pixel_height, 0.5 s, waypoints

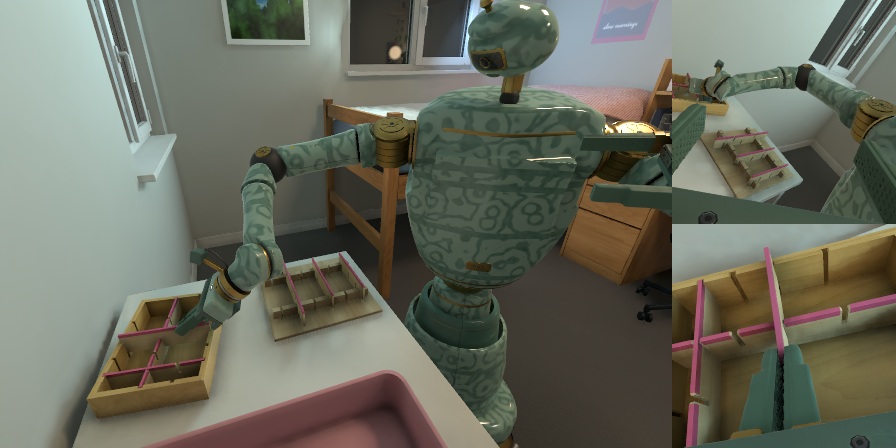R -310 452 472, -77 62 -16, -19 1 98, 3. L 328 111 387, -89 7 44, 41 -28 87, 110. Base. Camera 520, -1 44 90, 100 1 0

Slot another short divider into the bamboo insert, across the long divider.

R184331054500500500497 L597164409 B500500500
